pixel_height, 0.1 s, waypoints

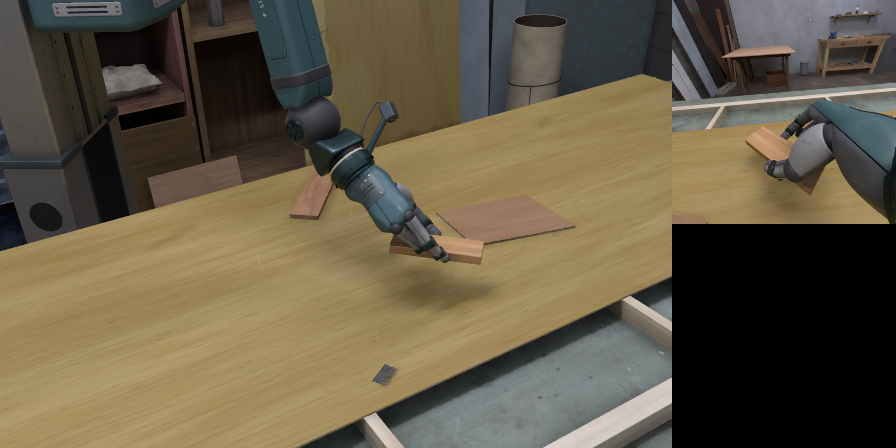R 115 494 768, 69 73 5, 8 0 -100, 24, tips 16 20 124, 15 74 125, 6 45 63. Camera 602, -2 51 86, 100 4 0

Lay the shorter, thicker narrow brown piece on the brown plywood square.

R456224110500491500486t500511498i501488498m500500500
